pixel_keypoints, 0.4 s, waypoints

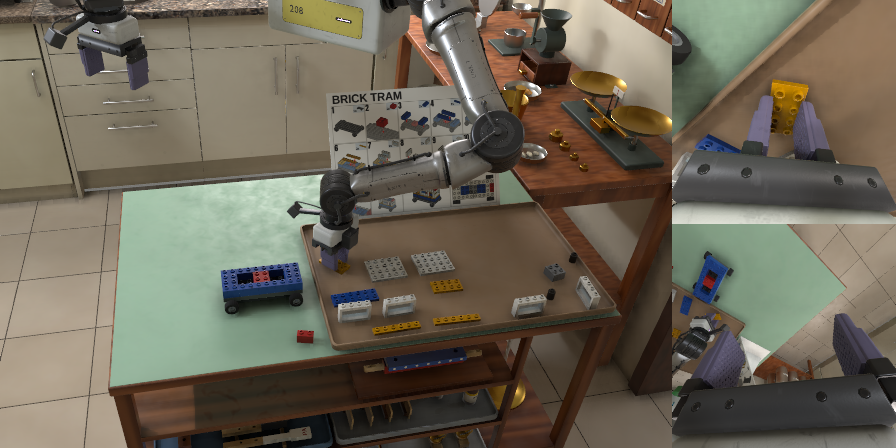R -393 -270 1181, -4 79 61, -88 -31 36, 94. L -3 75 1432, -4 79 61, 62 -46 64, 25. Base. Camera 958, 4 -79 -61

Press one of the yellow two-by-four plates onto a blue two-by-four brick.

L500478495501540490495547501 B500500500
